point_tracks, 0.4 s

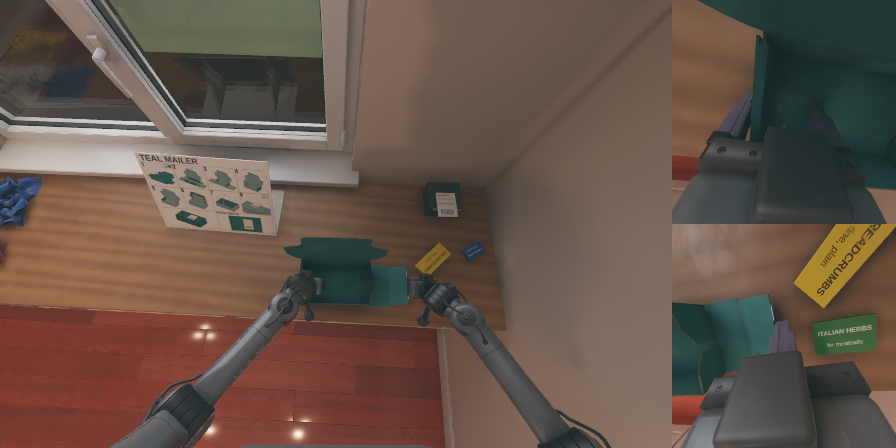R 261 195 926, -8 -1 100, 100 5 8, 0. L -89 204 958, 2 13 99, 100 3 -3, 79. Base. Head 0 69. Camera 1723, 0 -36 -93
0: (427.4, 290.2, 0.807)
1: (409.9, 280.9, 0.926)
2: (415.7, 281.1, 0.927)
10: (304.8, 285.0, 0.839)
11: (323.7, 282.4, 0.956)
12: (295.2, 281.5, 0.959)
base: (0.000, 0.000, 0.000)
head: (0.001, 1.199)

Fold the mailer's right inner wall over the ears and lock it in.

0: (419.5, 291.7, 0.834)
1: (406.1, 282.6, 0.954)
2: (411.9, 282.7, 0.954)
10: (306.1, 286.0, 0.845)
11: (323.9, 283.1, 0.964)
12: (295.4, 282.2, 0.965)
head: (0.003, 1.199)
